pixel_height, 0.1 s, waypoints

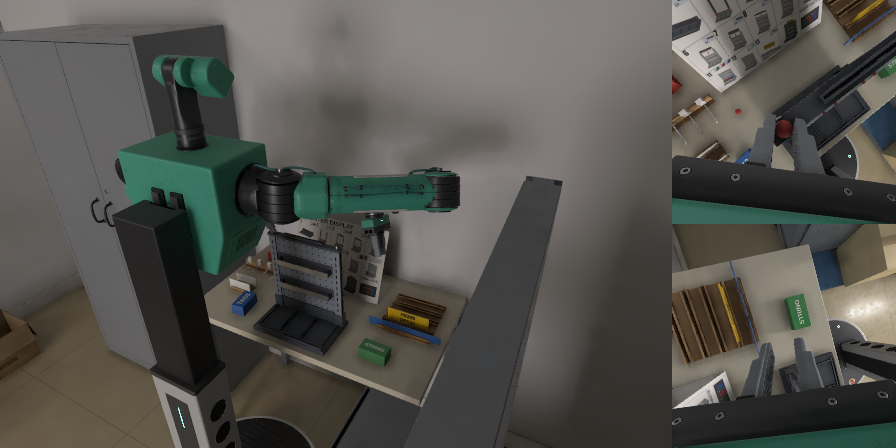R 120 798 1265, 12 92 -38, -56 -25 -79, 22. L -264 778 1426, 46 88 12, 26 0 -97, 18. Base. Camera 1149, -2 48 88, 100 4 0

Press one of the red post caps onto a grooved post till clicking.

R380251351500500500500 L271226372501499501511 B500500500
